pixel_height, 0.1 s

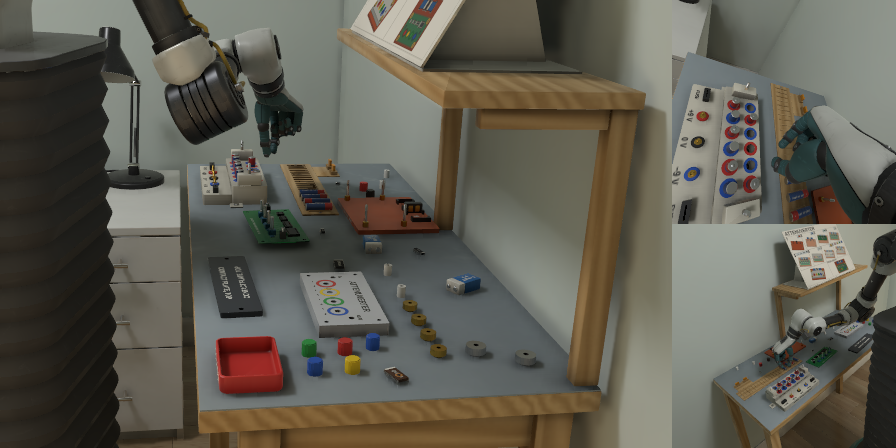R -111 384 1653, -2 100 -1, 34 1 94, 6, tips 15 32 124, 15 62 126, 7 43 74, -10 40 65, -21 39 60. Base. Camera 474, 1 31 95, 100 -4 0

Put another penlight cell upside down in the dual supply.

R283154080490476467501t500501500i500500500m500500500r500500501l500500500 B500500500
